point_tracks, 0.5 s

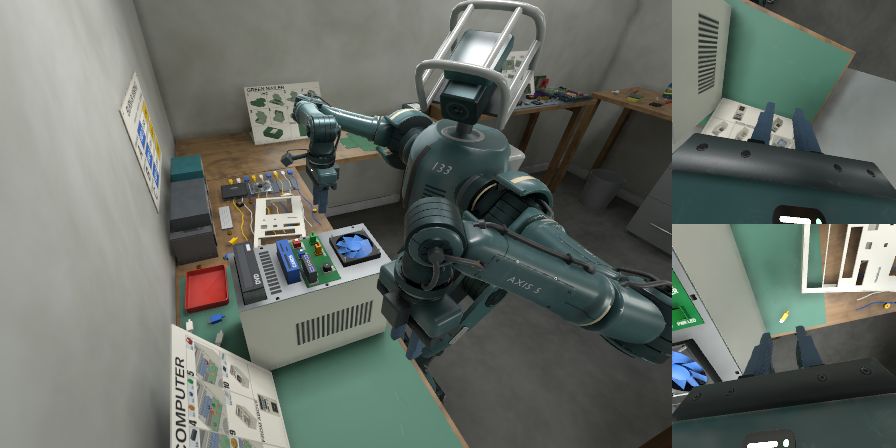R -44 -53 891, -6 81 59, -36 -57 74, 34. L 104 174 490, -2 79 61, 49 54 -69, 27. Base. Camera 759, 2 -80 -60
0: (320.2, 162.9, 0.820)
1: (321.9, 208.8, 0.871)
2: (315.6, 198.3, 0.911)
10: (418.6, 285.2, 0.417)
11: (414.9, 352.7, 0.474)
12: (395.2, 328.2, 0.506)
base: (0.000, 0.000, 0.000)

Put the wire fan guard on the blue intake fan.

0: (302.3, 157.7, 0.931)
1: (303.4, 198.8, 0.981)
2: (298.6, 189.8, 1.021)
10: (418.8, 285.0, 0.417)
11: (415.1, 352.6, 0.474)
12: (395.3, 328.1, 0.506)
